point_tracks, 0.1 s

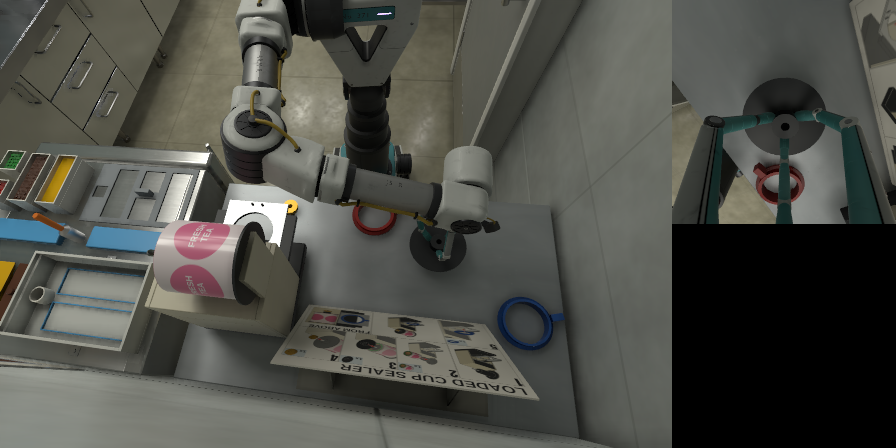R 248 44 863, 9 44 89, -89 44 -13, 32, tips 0 -22 198, 21 12 199, -19 12 198. Base. Camera 887, -9 -41 -91
0: (447.0, 218.9, 0.755)
1: (446.7, 236.5, 0.866)
2: (428.3, 246.2, 0.859)
3: (0.000, -0.022, 0.198)
4: (0.021, 0.012, 0.199)
5: (-0.019, 0.012, 0.198)
base: (0.000, 0.000, 0.000)

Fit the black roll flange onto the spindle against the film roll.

0: (422.1, 209.4, 0.744)
1: (423.2, 233.3, 0.849)
2: (409.5, 240.0, 0.844)
3: (0.000, 0.002, 0.189)
4: (-0.011, -0.008, 0.184)
5: (0.012, -0.006, 0.185)
